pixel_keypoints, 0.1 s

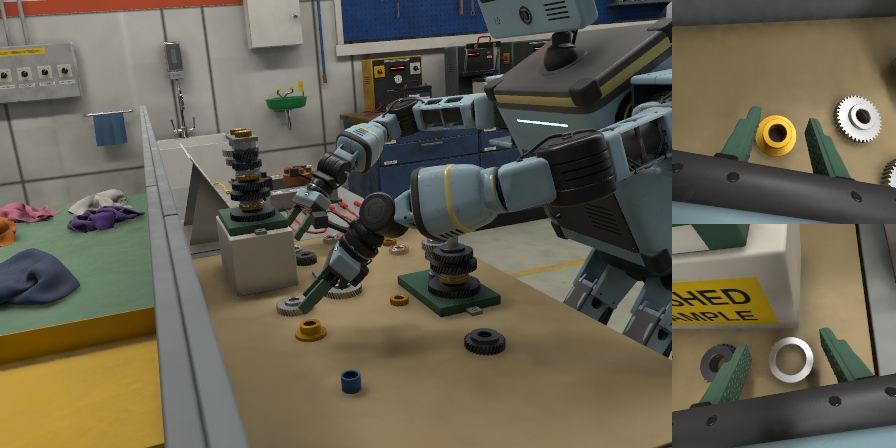R -119 21 1560, -55 82 -15, -51 -18 84, 74. L -49 135 1070, -64 72 27, 10 -27 96, 48. Base. Camera 475, -8 -96 -26

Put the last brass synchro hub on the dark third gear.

R479455500 L515542502475601502469624502 B500500500
